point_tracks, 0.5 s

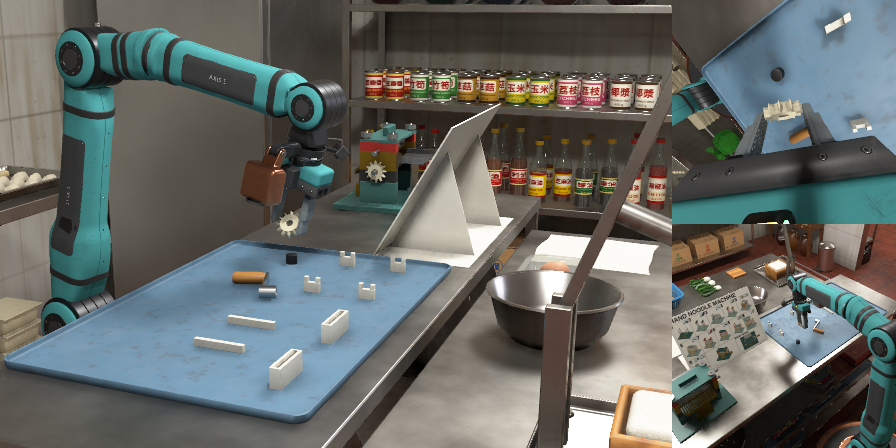R -85 -6 1634, -23 89 39, 78 41 -47, 50. Base. Camera 495, 0 -97 -25
0: (302.7, 159.4, 1.588)
1: (274.1, 212.1, 1.651)
2: (303.1, 227.6, 1.618)
base: (0.000, 0.000, 0.000)

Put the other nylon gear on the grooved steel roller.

0: (329.0, 142.0, 1.714)
1: (310.6, 186.1, 1.799)
2: (335.5, 198.0, 1.777)
